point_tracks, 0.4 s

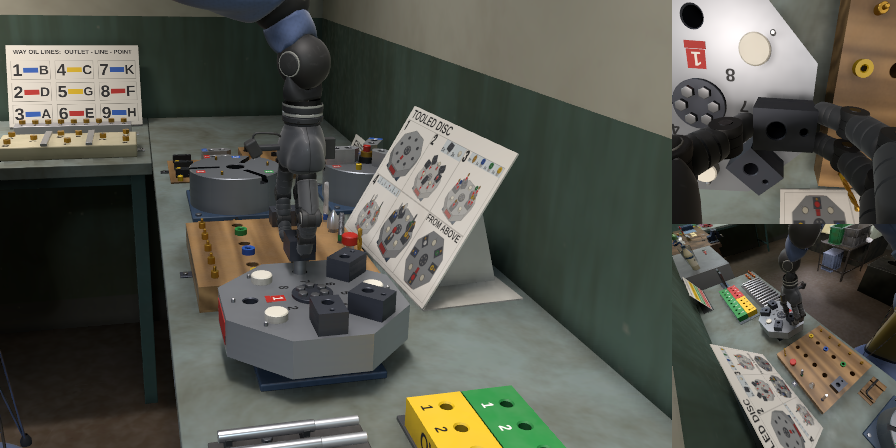R -56 18 1166, -4 94 33, -25 -33 91, 47, tips 0 -35 176, 15 35 178, -15 35 178. Camera 1356, 3 -94 -33
0: (300.5, 158.9, 1.127)
1: (303.5, 242.5, 1.136)
2: (294.4, 227.5, 1.197)
3: (0.000, -0.035, 0.176)
4: (0.015, 0.035, 0.178)
5: (-0.015, 0.035, 0.178)

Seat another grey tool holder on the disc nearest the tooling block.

0: (300.3, 169.8, 1.132)
1: (302.2, 251.1, 1.148)
2: (295.1, 239.1, 1.195)
3: (0.000, 0.001, 0.161)
4: (0.015, 0.005, 0.168)
5: (-0.015, 0.006, 0.168)
